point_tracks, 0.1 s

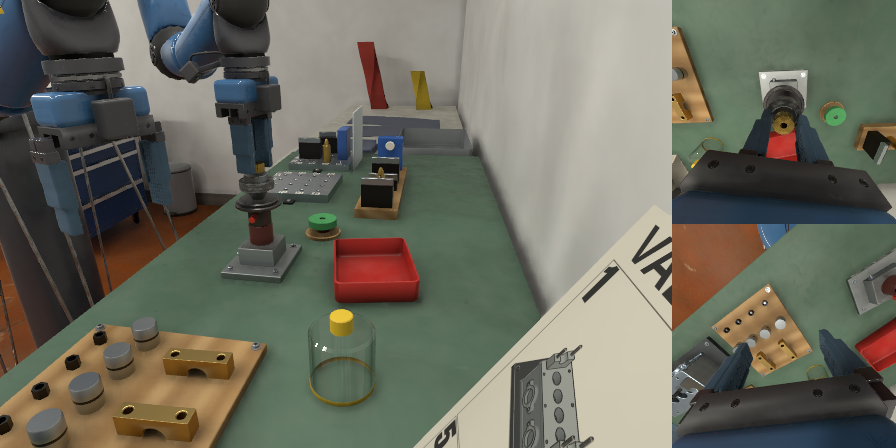R -238 -19 477, 5 93 36, 57 -33 76, 94. L -124 -95 669, 2 93 38, 42 -35 84, 35. Camera 340, -2 -92 -38
0: (90.1, 91.6, 0.434)
1: (63.8, 222.4, 0.434)
2: (163.1, 191.5, 0.520)
10: (246.1, 79.0, 0.624)
11: (264.0, 157.1, 0.692)
12: (243.2, 165.5, 0.646)

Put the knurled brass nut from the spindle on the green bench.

10: (245.2, 79.3, 0.624)
11: (269.5, 158.2, 0.684)
12: (236.8, 164.4, 0.655)
